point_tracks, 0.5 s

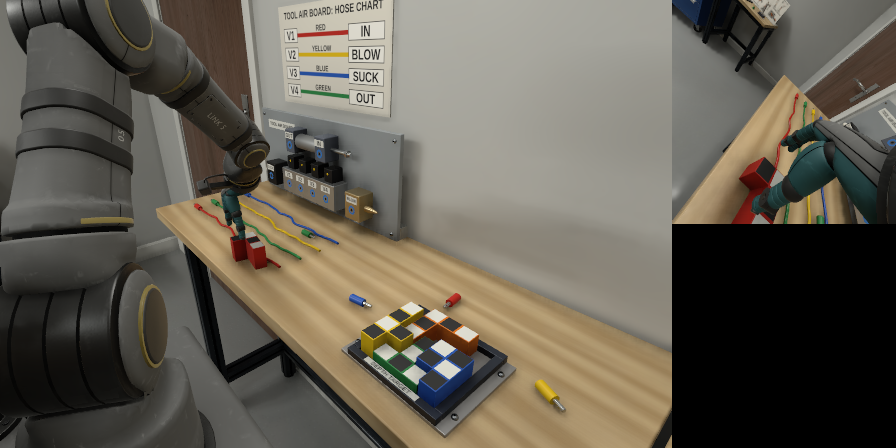R -205 5 802, 3 91 41, -47 -35 81, 71, tips 12 -3 105, 18 80 107, 3 81 105. Base. Camera 407, -3 -91 -42
0: (226.7, 168.8, 0.753)
1: (241.4, 233.7, 0.766)
2: (229.5, 218.0, 0.839)
3: (0.012, -0.003, 0.105)
4: (0.018, 0.080, 0.107)
5: (0.003, 0.081, 0.105)
base: (0.000, 0.000, 0.000)

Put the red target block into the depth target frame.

0: (227.7, 174.0, 0.757)
1: (242.1, 238.4, 0.771)
2: (230.5, 222.5, 0.843)
3: (0.012, 0.001, 0.105)
4: (0.018, 0.082, 0.106)
5: (0.003, 0.076, 0.105)
